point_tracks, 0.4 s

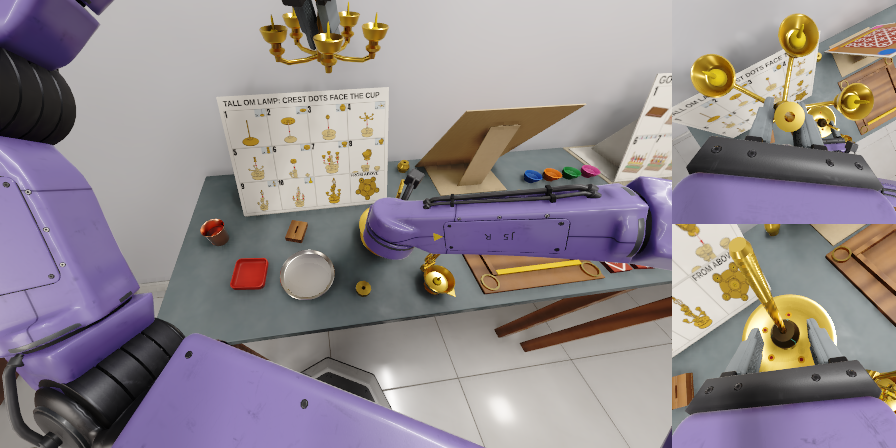R 132 -13 534, 23 -9 97, 95 25 -20, 62. L -20 -316 381, 23 23 95, 87 39 -31, 29. Base. Head 18 52. Camera 497, 0 -62 -79
0: (391.3, 221.7, 0.418)
1: (373.5, 213.3, 0.542)
2: (407.8, 221.7, 0.526)
10: (294.4, -63.7, 0.268)
11: (335.5, 39.5, 0.374)
12: (310.9, 35.6, 0.389)
base: (0.000, 0.000, 0.000)
head: (0.312, 0.905)

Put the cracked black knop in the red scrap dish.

0: (391.5, 221.6, 0.429)
1: (374.0, 213.2, 0.553)
2: (407.5, 221.5, 0.537)
10: (293.3, -68.6, 0.264)
11: (327.8, 35.8, 0.374)
12: (317.7, 34.2, 0.380)
head: (0.314, 0.902)
